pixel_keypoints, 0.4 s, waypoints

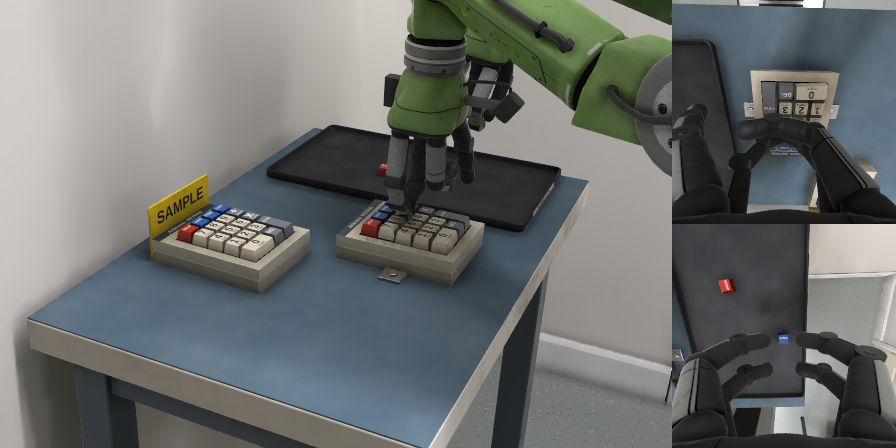R 169 -130 1149, -16 85 49, 44 -39 81, 24, tips 18 -20 131, 18 20 131, -18 20 130, -18 -20 131. L 91 -19 947, -3 89 45, -44 39 -81, 44, tips 18 -30 105, 18 -89 139, -18 -6 145, -18 7 145. Base. Camera 452, 2 -90 -44

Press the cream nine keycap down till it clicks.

R650213503623354504632341501t500500500i500500500m500500500r500500500 L584296486567481482591445487t500500498i500500500m500506499r500492499 B500500500
